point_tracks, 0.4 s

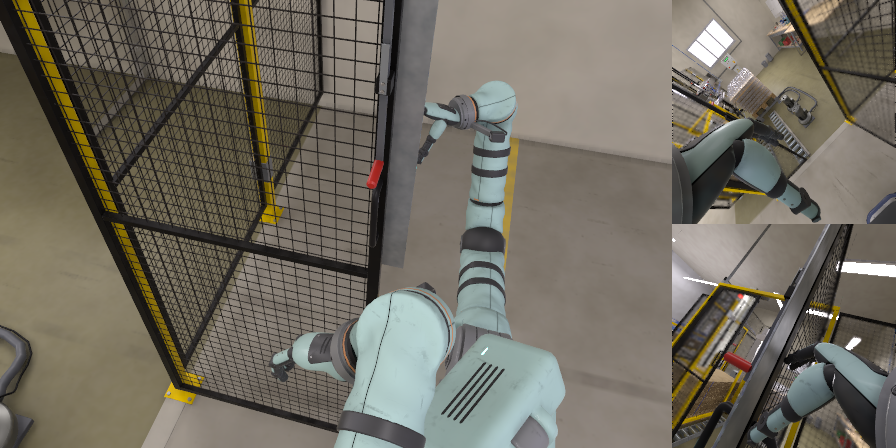R 126 -150 1063, -69 71 13, -66 -54 -53, 81, tips 13 -10 103, 18 89 104, 3 90 105. L -13 182 672, 7 65 76, 95 20 -25, 81, tips 13 10 103, 18 -89 104, 3 -89 105. Camera 2148, -1 -67 -74
0: (449.3, 93.9, 1.047)
1: (418.9, 158.3, 1.089)
2: (386.5, 125.1, 1.036)
3: (0.013, -0.010, 0.103)
4: (0.018, 0.089, 0.104)
5: (0.003, 0.090, 0.105)
10: (314.0, 325.8, 0.581)
11: (365.0, 389.7, 0.660)
12: (284.2, 367.0, 0.685)
13: (0.013, 0.010, 0.103)
14: (0.018, -0.089, 0.104)
15: (0.003, -0.089, 0.105)

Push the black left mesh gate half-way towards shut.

0: (437.9, 107.7, 1.014)
1: (410.5, 174.8, 1.058)
2: (377.7, 146.1, 0.995)
10: (314.3, 325.3, 0.582)
11: (365.3, 389.2, 0.660)
12: (284.5, 366.5, 0.686)
